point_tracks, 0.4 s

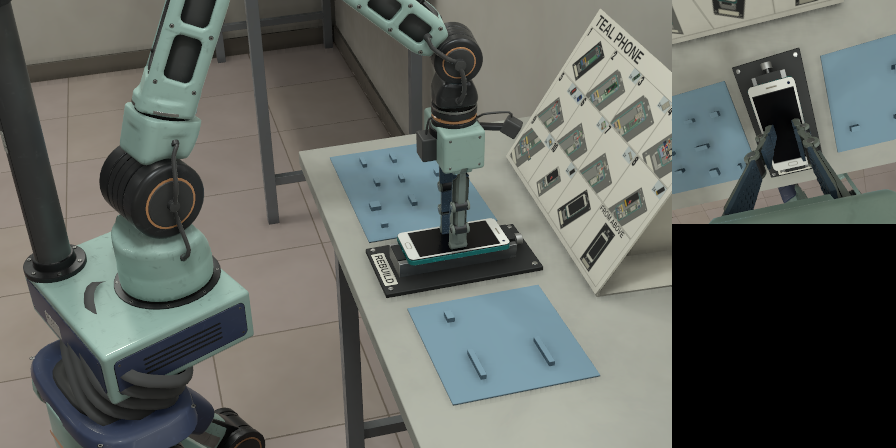R 175 5 1454, 6 83 55, 22 52 -82, 30. Base. Camera 862, -5 -84 -54
0: (452.7, 156.3, 1.388)
1: (447.0, 217.6, 1.474)
2: (457.7, 235.4, 1.433)
base: (0.000, 0.000, 0.000)

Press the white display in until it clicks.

0: (448.5, 126.8, 1.362)
1: (438.4, 184.1, 1.465)
2: (457.7, 215.3, 1.392)
